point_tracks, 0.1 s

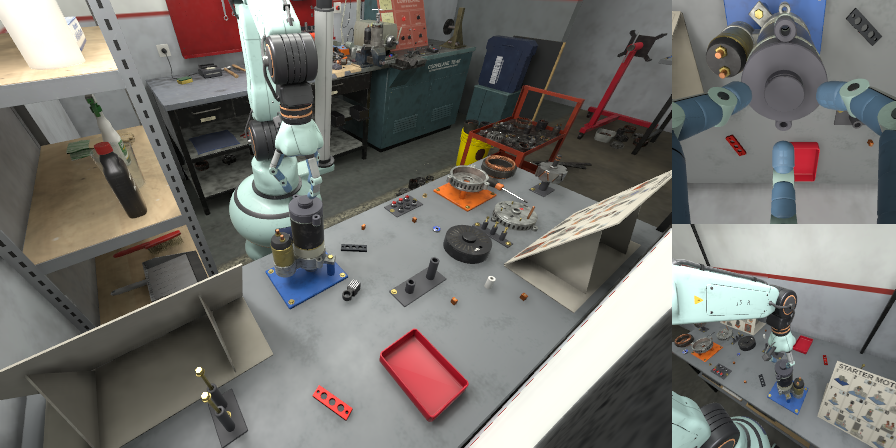R -72 -85 665, 1 77 64, 100 -6 5, 52, tips 0 -34 146, 29 17 147, -30 17 146. Base. Camera 658, -1 -76 -65
0: (297.6, 132.9, 0.588)
1: (286.3, 185.5, 0.663)
2: (318.7, 183.9, 0.667)
3: (0.000, -0.034, 0.146)
4: (0.029, 0.017, 0.147)
5: (-0.030, 0.017, 0.146)
base: (0.000, 0.000, 0.000)

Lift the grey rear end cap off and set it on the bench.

0: (297.4, 134.3, 0.589)
1: (286.2, 186.7, 0.665)
2: (318.7, 184.9, 0.668)
